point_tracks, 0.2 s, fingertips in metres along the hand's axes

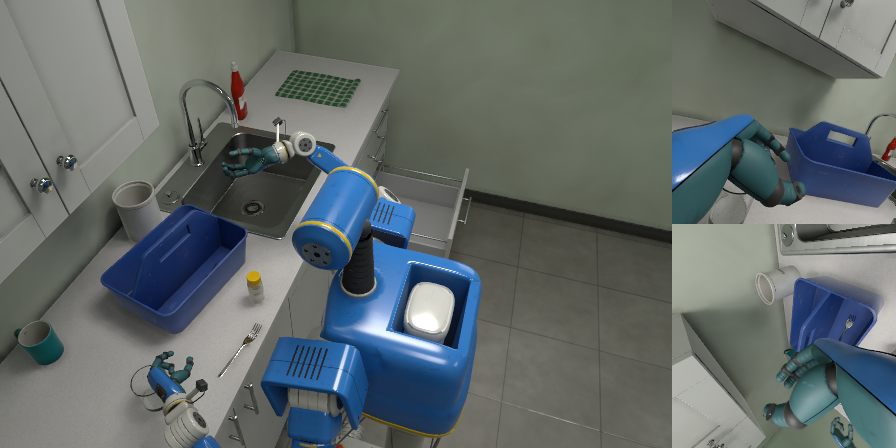R -303 -181 1483, -72 3 -69, -53 62 58, 34, tips 15 22 124, 21 71 125, 4 72 125. L -390 329 1284, 12 -35 93, 96 28 -2, 21, tips 15 -19 124, 16 -68 125, 6 -43 74. Base. Camera 2330, -1 -71 -71
0: (263.1, 161.8, 1.566)
1: (232.6, 152.9, 1.467)
2: (224.7, 166.0, 1.499)
3 thumb: (0.015, 0.022, 0.124)
4 index: (0.021, 0.071, 0.125)
5 middle: (0.004, 0.072, 0.125)
10: (155.3, 388.0, 1.173)
11: (184.8, 359.0, 1.284)
12: (169.0, 354.3, 1.285)
13 thumb: (0.015, -0.019, 0.124)
14 index: (0.016, -0.068, 0.125)
15 middle: (0.006, -0.043, 0.074)
base: (0.000, 0.000, 0.000)

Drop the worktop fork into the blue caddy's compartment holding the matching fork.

0: (258.3, 162.3, 1.571)
1: (227.1, 150.8, 1.477)
2: (221.1, 163.1, 1.497)
3 thumb: (0.015, 0.023, 0.124)
4 index: (0.021, 0.072, 0.125)
5 middle: (0.004, 0.071, 0.125)
10: (170.4, 374.8, 1.220)
11: (199.6, 353.2, 1.333)
12: (188.8, 349.1, 1.337)
13 thumb: (0.016, -0.030, 0.122)
14 index: (0.017, -0.060, 0.123)
